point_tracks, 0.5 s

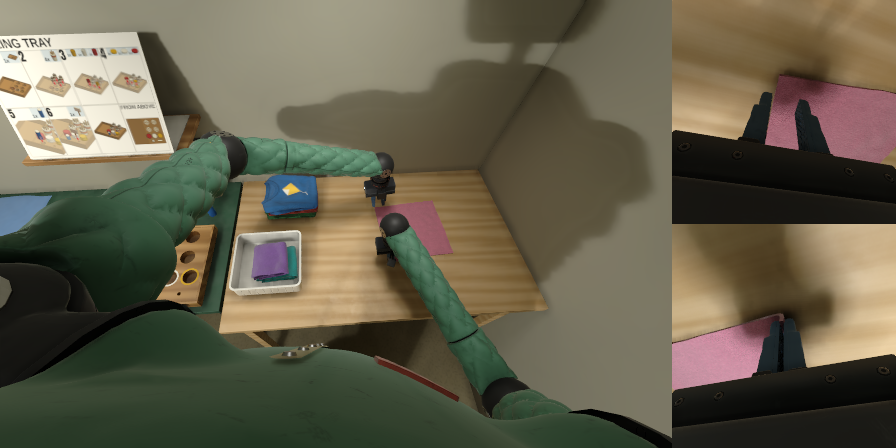R 204 121 966, 13 54 83, -99 12 7, 2. L 172 -87 1058, 9 54 84, 99 -15 -1, 28. Base. Camera 1678, 0 -55 -84
0: (391.7, 239.9, 0.865)
1: (393.0, 255.2, 0.965)
2: (386.9, 255.8, 0.966)
10: (378.7, 182.0, 0.958)
11: (383.0, 200.9, 1.058)
12: (371.4, 202.6, 1.058)
base: (0.000, 0.000, 0.000)

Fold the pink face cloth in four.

0: (391.7, 239.9, 0.866)
1: (392.8, 255.2, 0.965)
2: (387.2, 255.8, 0.967)
10: (377.3, 188.1, 0.988)
11: (381.7, 206.0, 1.088)
12: (370.2, 207.7, 1.089)
